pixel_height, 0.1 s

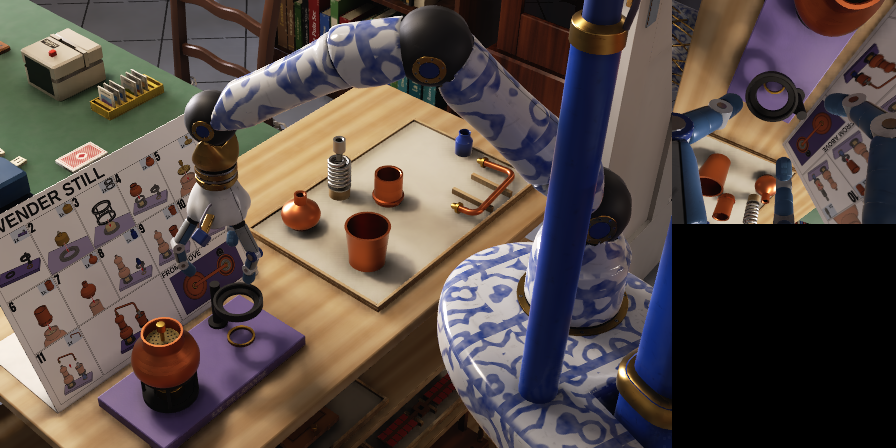R -171 1038 1197, -1 100 0, -76 0 65, 84, tips 0 -51 147, 43 25 146, -44 25 146. Base. Camera 1221, 0 63 78, 100 0 0

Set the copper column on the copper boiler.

R247243175500500499502t500500500i501500500m499501500 B500500500
